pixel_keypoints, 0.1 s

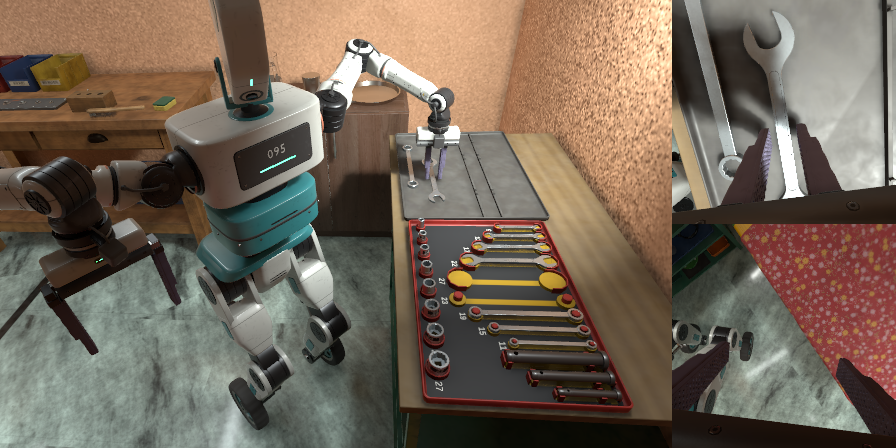R -330 156 680, 5 78 62, -74 45 -50, 128. L 326 -166 1395, 5 78 63, 100 0 -9, 30. Base. Camera 787, -5 -78 -63

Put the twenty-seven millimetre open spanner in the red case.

L599380504603428503588428503
